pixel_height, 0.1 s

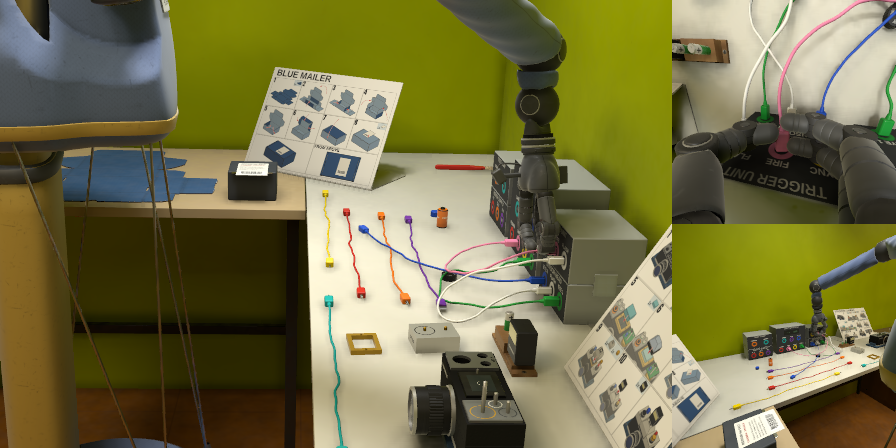R 384 536 1519, 8 98 -20, -2 20 98, 5, tips 0 -17 159, 15 5 159, -15 14 160. Base. Camera 640, 1 31 95, 100 -3 0

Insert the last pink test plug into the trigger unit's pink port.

R545251105500500500495t500528479i500477485m500476485 B500500500
